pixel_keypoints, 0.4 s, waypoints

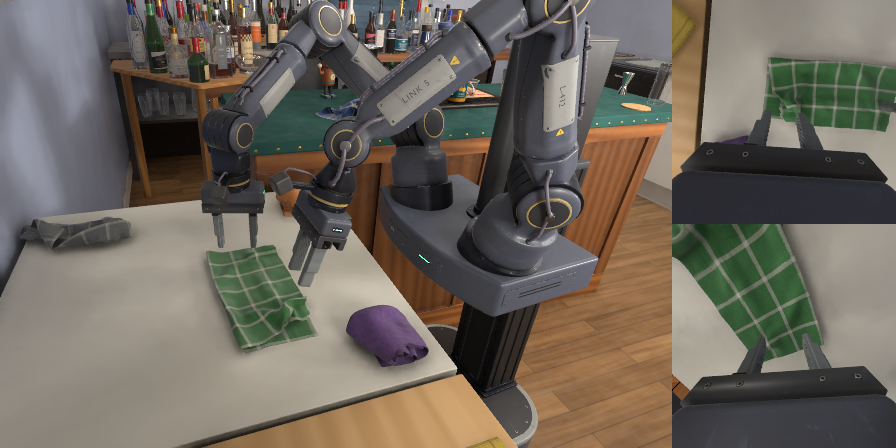R -196 32 864, -4 86 50, -100 0 -8, 52. L -57 76 707, -34 88 34, -41 -46 79, 37. Base. Camera 1301, 4 -87 -49

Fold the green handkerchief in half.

R384447457405535451375526474 L480465589451542579461568584 B500500500
